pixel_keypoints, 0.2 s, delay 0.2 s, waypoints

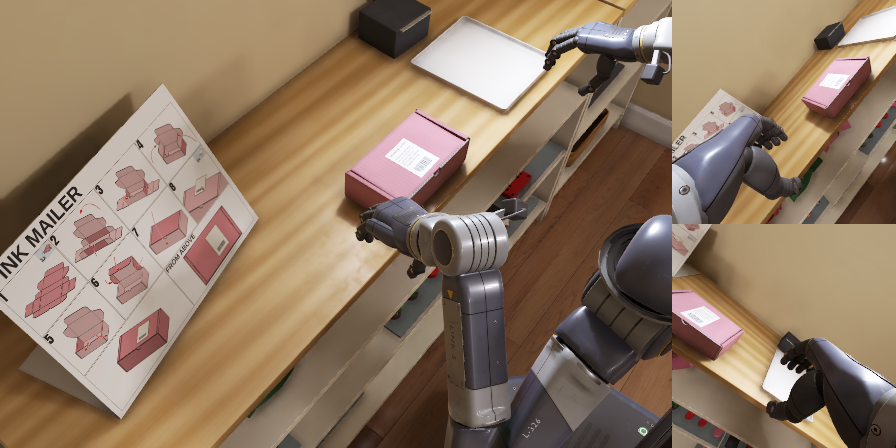R 412 -263 1272, -29 42 86, -77 -64 5, 60, tips 15 9 125, 21 85 126, 4 84 126, -12 84 121, -28 87 109. L 91 37 1032, -8 52 85, 49 76 -42, 59, tips 15 -9 124, 21 -84 125, 4 -84 125, -13 -85 122, -27 -87 109. Base. Camera 1816, 1 -62 -79

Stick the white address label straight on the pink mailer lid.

done
